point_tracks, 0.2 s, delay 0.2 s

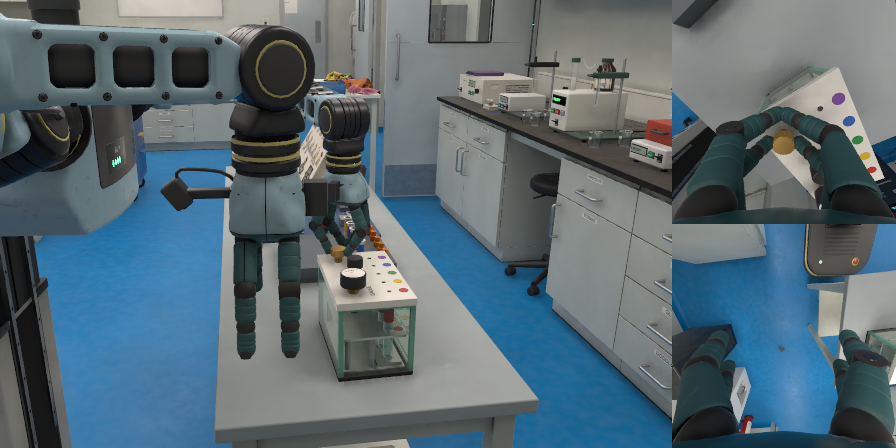R -61 78 588, -1 95 32, -6 -32 95, 112, tips 19 -66 131, 19 66 131, -19 66 131, -19 -66 131. L 12 36 1092, 0 95 32, 92 13 -38, 0, tips 18 2 129, 19 -7 130, -19 -18 130, -19 18 130. Base. Camera 540, 0 -95 -32
0: (266.1, 182.8, 0.549)
1: (267.3, 341.2, 0.525)
2: (272.1, 278.1, 0.650)
3: (0.019, -0.066, 0.131)
4: (0.019, 0.066, 0.131)
5: (-0.019, 0.066, 0.131)
6: (-0.019, -0.066, 0.131)
10: (342.4, 177.1, 1.053)
11: (347.1, 244.6, 1.088)
12: (336.6, 243.0, 1.095)
13: (0.018, 0.002, 0.129)
14: (0.019, -0.007, 0.130)
15: (-0.019, -0.018, 0.130)
16: (-0.019, 0.018, 0.130)
base: (0.000, 0.000, 0.000)

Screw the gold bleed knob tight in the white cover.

0: (266.0, 182.6, 0.549)
1: (267.4, 340.9, 0.526)
2: (272.2, 277.9, 0.650)
10: (343.2, 177.1, 1.051)
11: (347.5, 244.9, 1.085)
12: (337.6, 242.8, 1.095)
13: (0.018, -0.022, 0.112)
14: (0.019, 0.030, 0.101)
15: (-0.019, 0.021, 0.105)
16: (-0.019, -0.021, 0.105)
